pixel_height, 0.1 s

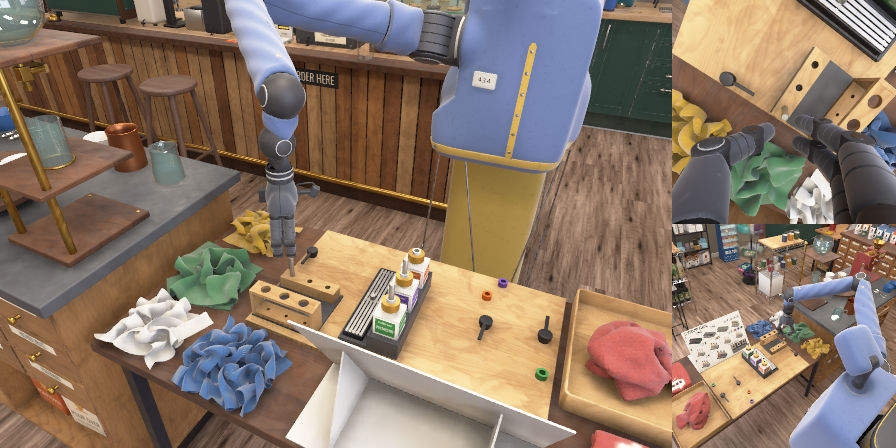R -128 659 894, -1 100 0, 5 0 -100, 24, tips 0 -24 177, 15 23 178, -15 22 178. Base. Camera 803, -1 56 83, 100 1 0

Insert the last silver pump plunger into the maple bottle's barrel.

R285245137t500499500i500500500m500500500 B500500500
